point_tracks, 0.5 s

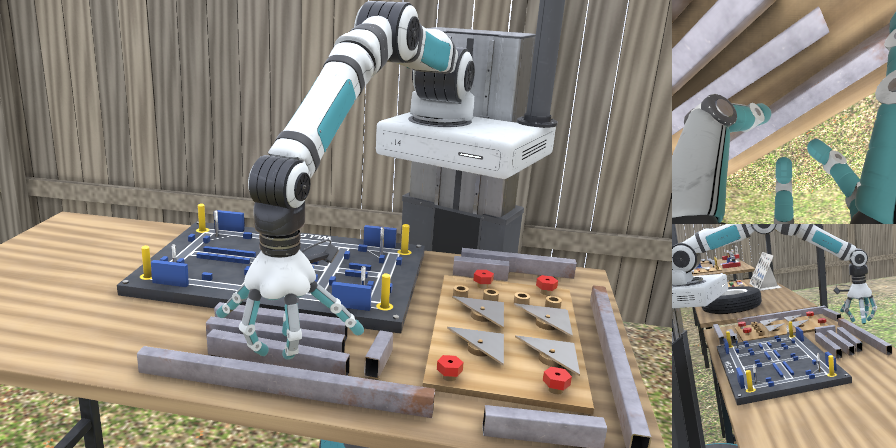R -84 177 1021, -2 94 35, -23 34 -91, 51, tips 0 -34 147, 112 -36 129, 19 27 147, -20 27 146, -111 -36 131. Base. Camera 597, 2 -94 -35
0: (279.4, 266.8, 0.978)
1: (287.0, 326.9, 1.053)
2: (273.0, 349.8, 0.988)
3: (0.000, -0.034, 0.147)
4: (0.112, -0.036, 0.129)
5: (0.019, 0.027, 0.147)
6: (-0.020, 0.027, 0.146)
7: (-0.111, -0.036, 0.131)
base: (0.000, 0.000, 0.000)

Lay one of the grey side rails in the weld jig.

0: (276.6, 281.2, 0.986)
1: (284.3, 339.9, 1.060)
2: (270.3, 363.4, 0.996)
4: (0.112, -0.037, 0.130)
5: (0.019, 0.026, 0.147)
6: (-0.020, 0.027, 0.147)
7: (-0.113, -0.037, 0.129)
